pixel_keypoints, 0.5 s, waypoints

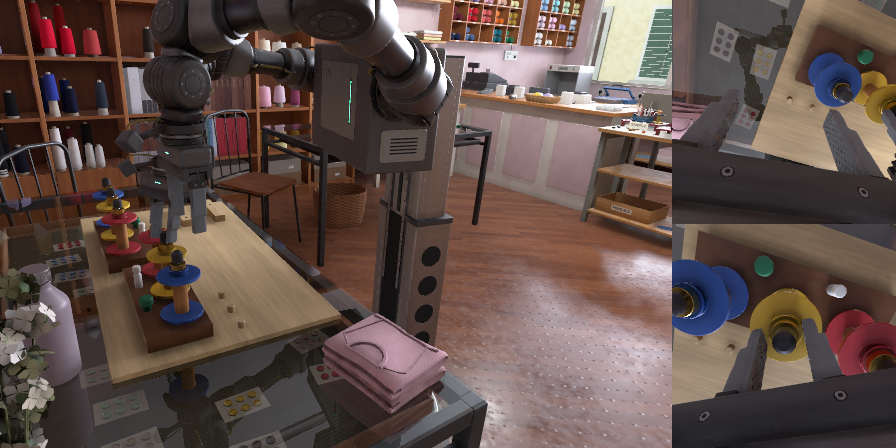R -351 21 942, -14 97 18, -87 -21 45, 35. L -239 -12 747, -4 93 36, -62 -30 73, 80. Base. Camera 548, 4 -93 -36

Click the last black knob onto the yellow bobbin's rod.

R330393504342487496310473514 L346377500 B500500500
